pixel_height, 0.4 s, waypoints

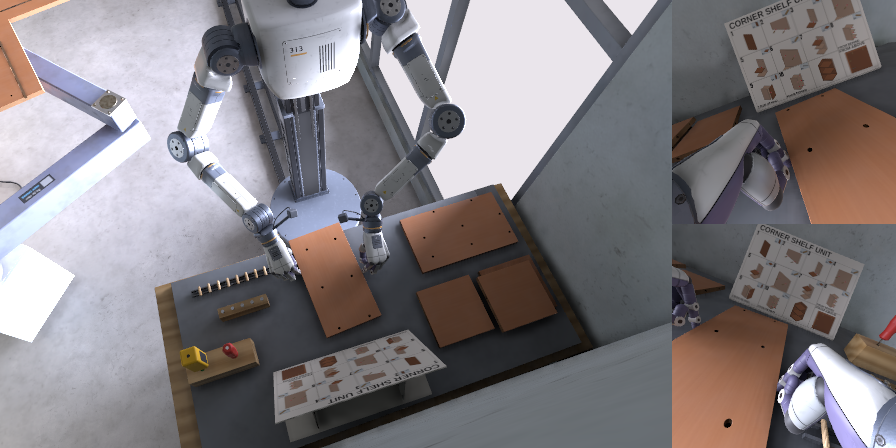R -121 1375 484, 37 92 -11, 25 -21 -95, 0, tips 21 44 80, 17 49 125, 6 43 74, -10 40 66, -22 39 59. L 90 1376 491, -24 92 -30, -39 19 90, 0, tips 21 -44 81, 17 -50 125, 6 -43 74, -10 -40 66, -22 -39 60. Base. Camera 1412, 0 90 43, 100 0 0

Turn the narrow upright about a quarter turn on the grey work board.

R292266070501501499500t500500500i500498499m500500500r500500500l501500500 L366265070502500500500t500500500i500502500m500500500r500500500l500500500 B500500500
